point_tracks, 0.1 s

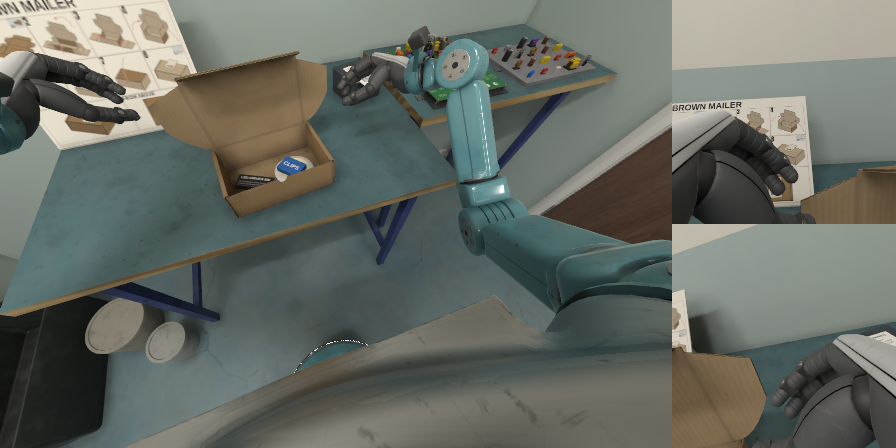R 23 -287 489, -84 35 41, -13 -87 48, 32, tips 15 23 125, 21 70 126, 4 70 125. L -332 -187 345, 39 -19 90, 59 80 -8, 30, tips 16 -24 125, 21 -69 126, 4 -69 126. Base. Camera 1219, 0 -50 -86
0: (398.1, 55.3, 0.440)
1: (347.4, 98.8, 0.477)
2: (343.8, 84.7, 0.502)
3: (0.015, 0.023, 0.125)
4: (0.021, 0.070, 0.126)
5: (0.004, 0.070, 0.125)
10: (-23.9, 68.1, 0.237)
11: (127.3, 114.1, 0.343)
12: (110.9, 89.6, 0.347)
13: (0.016, -0.024, 0.125)
14: (0.021, -0.069, 0.126)
15: (0.004, -0.069, 0.126)
base: (0.000, 0.000, 0.000)

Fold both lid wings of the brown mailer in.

0: (396.1, 40.5, 0.441)
1: (345.7, 85.0, 0.479)
2: (342.8, 72.1, 0.506)
3: (0.014, 0.023, 0.125)
5: (0.003, 0.070, 0.125)
10: (-7.1, 84.3, 0.285)
11: (124.8, 117.2, 0.374)
12: (115.3, 99.6, 0.388)
13: (0.016, -0.024, 0.124)
